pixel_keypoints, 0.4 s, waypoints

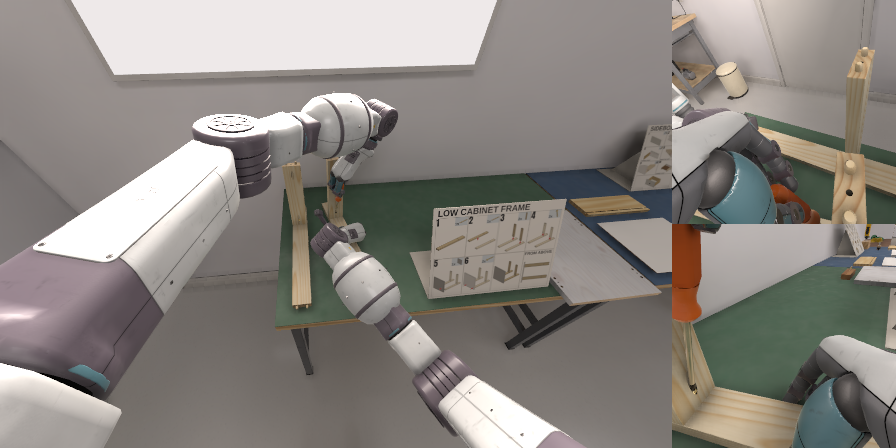R 38 50 951, -19 22 96, 94 -24 25, 34, tips 22 20 153, 22 94 154, 9 55 79. L 19 -130 838, -8 47 88, 59 -69 43, 10, tips 29 -43 152, 34 -76 155, 7 -72 152. Base. Head 2 46. Camera 1538, 0 -70 -72

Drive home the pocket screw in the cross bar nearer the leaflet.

R517509500504519502513516498t502529494i504471493m501498501 L509409508507444501502446511t489477491i497517493m501509495 B500500500
